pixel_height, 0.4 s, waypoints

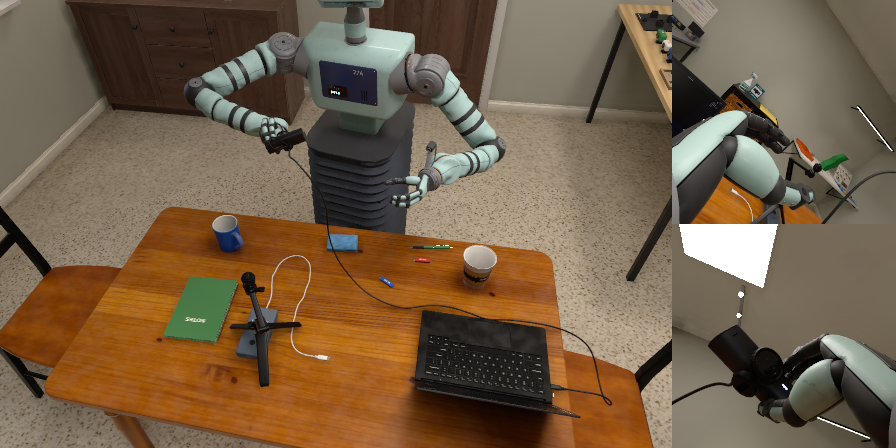R -182 710 1033, 18 6 -98, -19 -98 -9, 28, tips 14 16 104, 17 57 105, 3 57 105. L 110 818 964, -98 -10 -17, -17 2 98, 52, tips 13 -7 105, 17 -71 105, 3 -71 105. Base. Camera 1151, -3 69 72, 100 4 0

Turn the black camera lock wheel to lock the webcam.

R272144443492510513486t503533488i500480493m500488495 L391190333500500500501t500500500i500500500m500500500
